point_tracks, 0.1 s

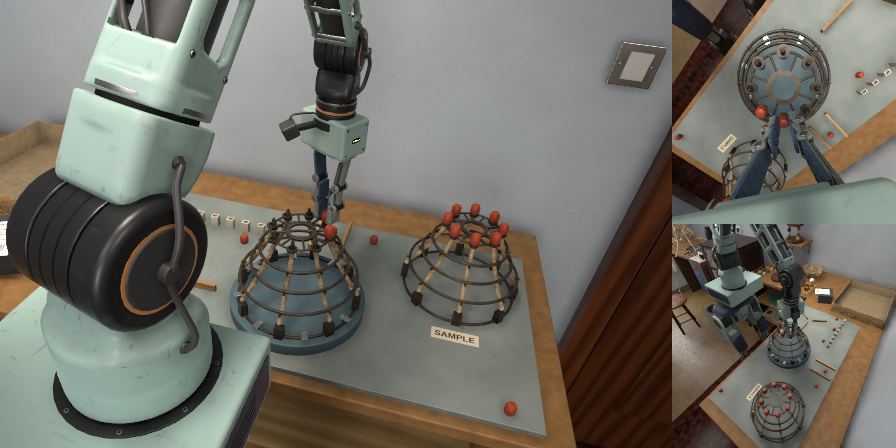R -16 -26 849, -8 82 57, -72 -44 53, 17. Base. Camera 686, 8 -82 -57
0: (331.5, 147.4, 0.781)
1: (333.6, 212.8, 0.839)
2: (318.9, 204.0, 0.859)
base: (0.000, 0.000, 0.000)

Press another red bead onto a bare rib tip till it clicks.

0: (330.4, 152.9, 0.786)
1: (329.2, 215.3, 0.849)
2: (321.3, 210.5, 0.860)
